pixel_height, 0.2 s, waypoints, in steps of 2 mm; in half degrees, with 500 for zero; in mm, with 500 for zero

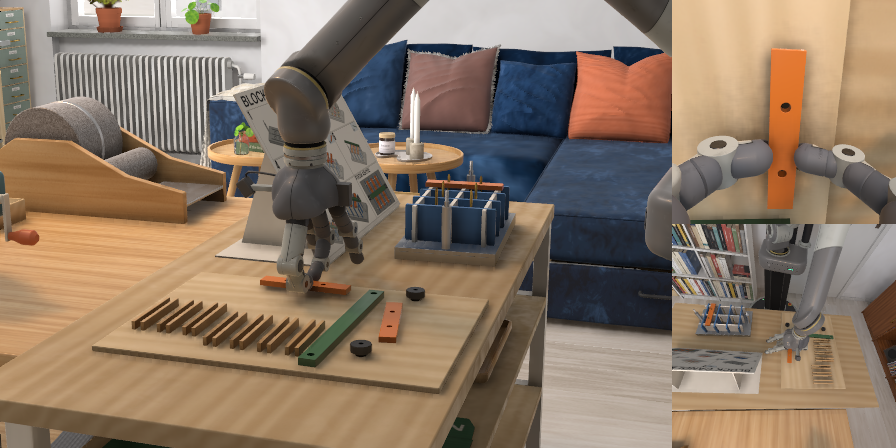R -39 462 1422, 2 100 5, 35 -5 93, 15, tips 0 -20 158, 30 116 164, 0 17 160, -30 115 164. Camera 1264, 0 26 97, 100 1 0

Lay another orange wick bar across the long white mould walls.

R311263415500500500485t500504498i500492505m500493497r500492505
